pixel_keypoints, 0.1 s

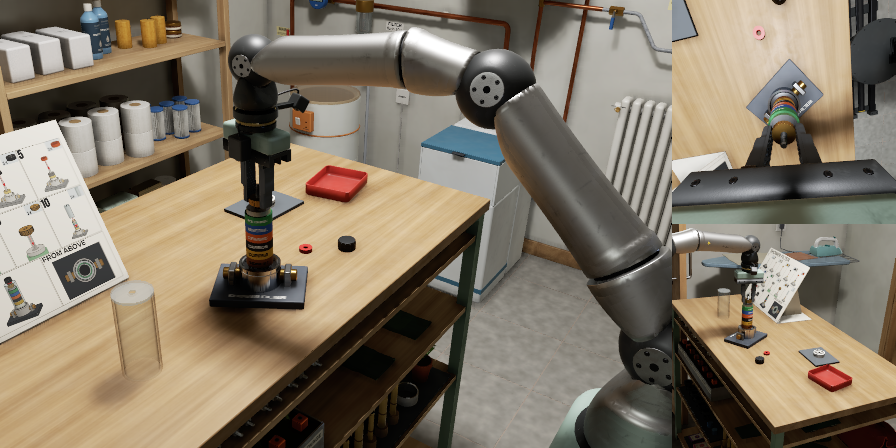R -128 -44 1100, -3 89 46, 74 33 -59, 29. Camera 651, 3 -89 -46

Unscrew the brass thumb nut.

R421354501416456490427459511
